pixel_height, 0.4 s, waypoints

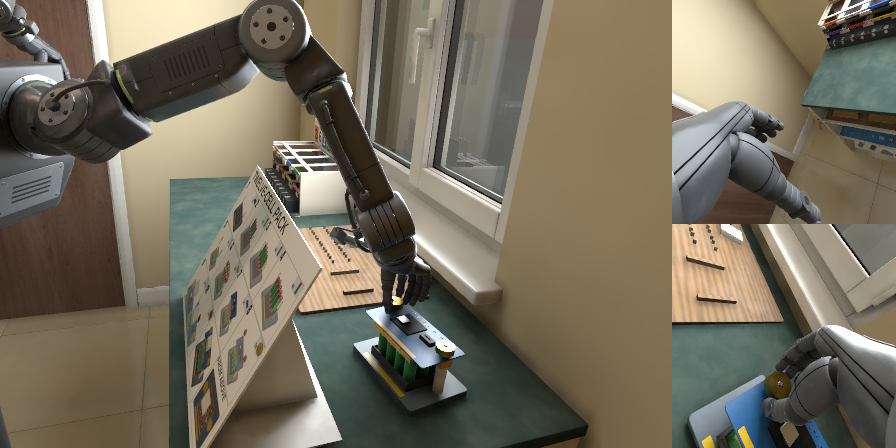R 124 408 674, -1 100 0, 57 1 82, 31, tips 12 17 104, 18 61 105, 4 61 105, -10 60 102, -23 63 92. L -675 152 1160, 0 100 0, -28 0 -96, 81, tips 13 10 103, 18 -89 104, 3 -90 105, -11 -90 102, -24 -88 86. Base. Camera 500, 2 38 93, 100 -6 0

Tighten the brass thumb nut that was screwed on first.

R394300092500500500493t500500500i500494500m500493500r500491500l500493500 L051085348 B500500500
